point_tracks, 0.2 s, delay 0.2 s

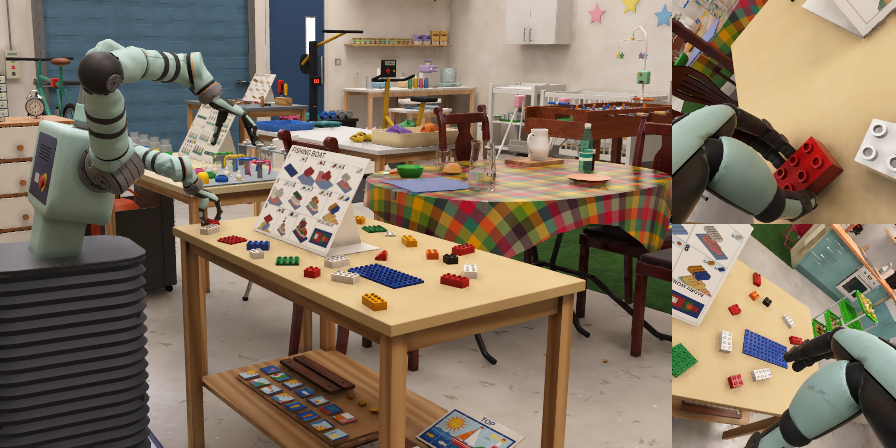R -253 -205 2010, 0 98 21, 100 -2 8, 81, tips 13 -10 103, 18 89 104, 3 90 105. L -407 -11 2631, -1 98 21, -75 13 -64, 31, tips 13 -16 104, 18 -60 105, 4 -60 105. Base. Camera 563, 0 -98 -21
0: (231.6, 91.3, 1.985)
1: (212.4, 140.5, 2.006)
2: (253.3, 140.1, 2.014)
3: (0.013, -0.010, 0.103)
4: (0.018, 0.089, 0.104)
5: (0.003, 0.090, 0.105)
10: (208.8, 183.0, 2.606)
11: (202.9, 220.5, 2.615)
12: (216.3, 218.5, 2.648)
13: (0.013, -0.016, 0.104)
14: (0.018, -0.060, 0.105)
15: (0.004, -0.060, 0.105)
base: (0.000, 0.000, 0.000)

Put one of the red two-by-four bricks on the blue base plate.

0: (231.6, 91.3, 1.985)
1: (212.5, 140.5, 2.006)
2: (253.4, 140.1, 2.014)
10: (208.6, 181.7, 2.604)
11: (205.0, 218.9, 2.619)
12: (213.9, 217.6, 2.641)
13: (0.014, -0.027, 0.103)
14: (0.018, -0.052, 0.104)
15: (0.004, -0.056, 0.105)
